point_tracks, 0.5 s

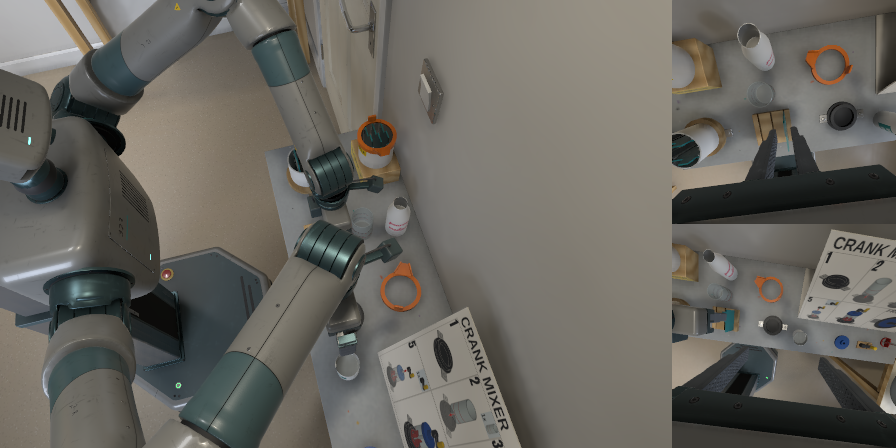R 1 145 775, 3 41 91, 24 88 -41, 128. L -4 16 1015, 3 41 91, 24 88 -41, 26. Camera 1062, -3 -42 -91
0: (332.9, 288.6, 0.665)
1: (325.2, 268.5, 0.805)
2: (346.6, 352.1, 0.744)
10: (331.2, 205.9, 0.906)
11: (335.8, 239.2, 1.006)
12: (330.8, 221.0, 1.025)

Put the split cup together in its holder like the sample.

0: (332.7, 288.5, 0.665)
1: (325.1, 268.5, 0.805)
2: (346.5, 352.1, 0.744)
10: (331.5, 206.5, 0.907)
11: (336.2, 239.8, 1.006)
12: (331.2, 221.6, 1.025)
